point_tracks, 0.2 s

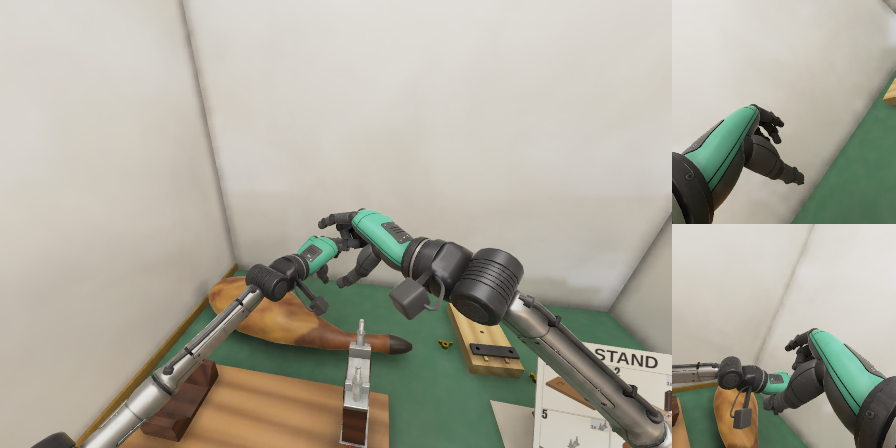R -4 45 422, -61 39 69, -32 -92 23, 58, tips 16 -3 124, 15 97 126, 6 44 74, -10 40 66, -21 39 60. L -1 101 656, 28 38 88, -55 82 -17, 66, tips 15 1 126, 16 -96 127, 4 -64 117, -12 -51 107, -21 -40 87. Base. Head -4 24. Camera 635, 0 -89 -45
0: (387.8, 222.1, 0.339)
1: (340.4, 273.9, 0.412)
2: (325.1, 228.5, 0.431)
3: (0.016, -0.003, 0.124)
4: (0.015, 0.097, 0.126)
5: (0.006, 0.044, 0.074)
6: (-0.010, 0.040, 0.066)
7: (-0.021, 0.039, 0.060)
10: (318.6, 249.2, 0.550)
11: (325.1, 277.2, 0.649)
12: (343.9, 248.5, 0.663)
13: (0.015, 0.001, 0.126)
14: (0.016, -0.096, 0.127)
15: (0.004, -0.064, 0.117)
16: (-0.012, -0.051, 0.107)
17: (-0.021, -0.040, 0.087)
base: (0.000, 0.000, 0.000)
head: (-0.068, 0.418)

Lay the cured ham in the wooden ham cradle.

0: (387.8, 222.1, 0.338)
1: (340.3, 273.9, 0.412)
2: (325.1, 228.5, 0.431)
3: (0.016, -0.004, 0.124)
4: (0.015, 0.097, 0.125)
6: (-0.010, 0.040, 0.065)
7: (-0.022, 0.039, 0.059)
10: (318.6, 249.1, 0.550)
11: (321.8, 282.2, 0.646)
12: (347.0, 243.7, 0.666)
13: (0.015, 0.012, 0.122)
14: (0.021, -0.106, 0.124)
15: (0.004, -0.100, 0.125)
16: (-0.013, -0.105, 0.122)
17: (-0.029, -0.103, 0.103)
head: (-0.070, 0.419)
